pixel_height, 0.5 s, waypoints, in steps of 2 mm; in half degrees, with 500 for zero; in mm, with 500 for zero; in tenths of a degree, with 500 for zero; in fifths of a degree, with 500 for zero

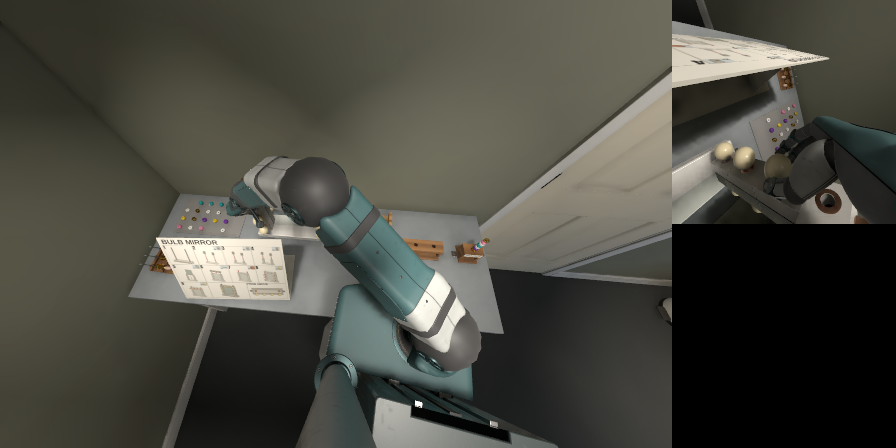R -316 705 435, 16 85 49, -97 23 -7, 30, tips 17 24 124, 23 69 125, 3 68 125. Base. Head 12 62. Camera 949, 0 88 47, 100 0 0

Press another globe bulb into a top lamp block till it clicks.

R249210122500499500485t502528491i497480494m501491498 B500500499
